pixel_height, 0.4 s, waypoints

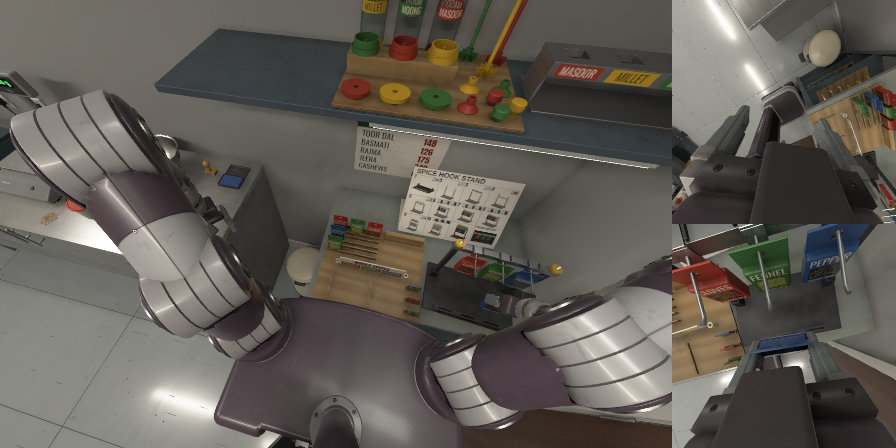R 493 748 192, 11 91 40, 94 3 -34, 62. L -336 592 334, -1 100 1, 81 0 59, 94. Base. Camera 984, 0 85 53, 100 0 0

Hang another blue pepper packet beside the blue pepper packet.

R528305236505497495495 L213235392500500500500 B500500500
